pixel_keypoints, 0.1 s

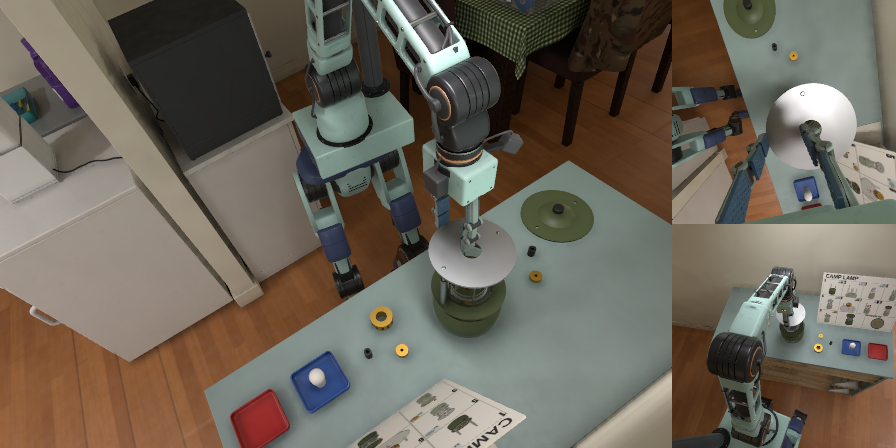R 208 8 724, 19 61 77, 49 62 -61, 54. Base. Camera 1706, -20 -60 -77

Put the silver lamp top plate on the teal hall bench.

R621422476606478477631514482 B500500500
